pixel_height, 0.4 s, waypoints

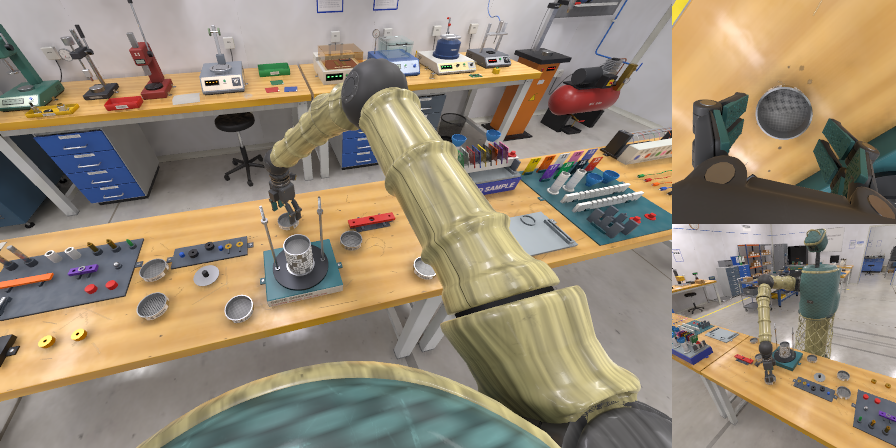R -192 718 749, 0 100 -1, 73 0 -69, 94. Base. Head -15 46. Camera 781, 0 72 69, 100 0 0

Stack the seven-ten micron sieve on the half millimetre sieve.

R287219025
